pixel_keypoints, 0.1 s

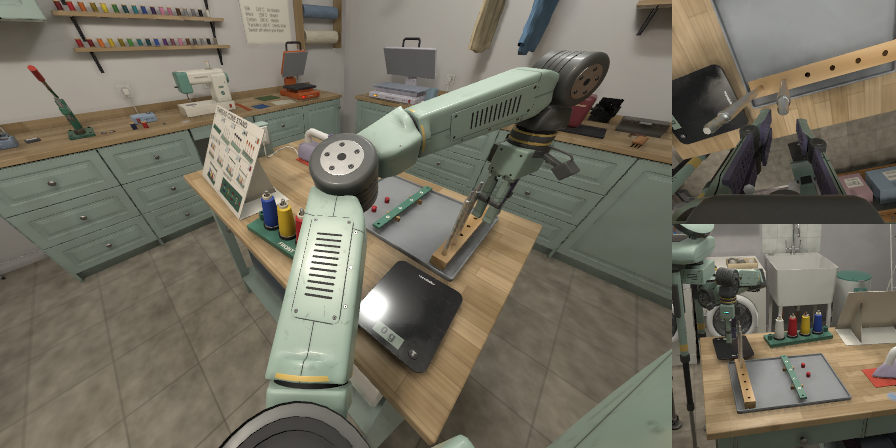R 344 -32 497, 0 77 64, 88 -31 37, 32. Base. Head -24 40. Camera 1355, 0 -77 -64

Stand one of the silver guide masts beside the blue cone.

R666402553634480546648471544 B500500500 E501500
